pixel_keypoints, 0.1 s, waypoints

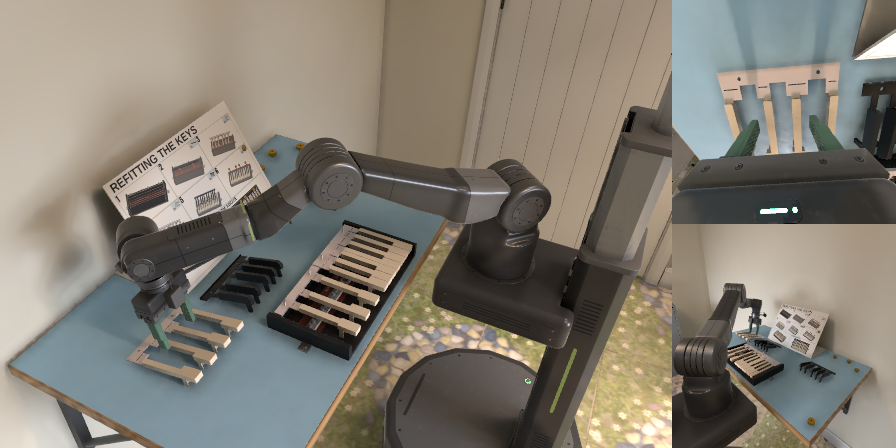R -323 214 1257, 17 82 55, 44 -56 70, 72. Base. Camera 1004, 1 -78 -63

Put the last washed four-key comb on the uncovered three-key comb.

R325598508 B500500500
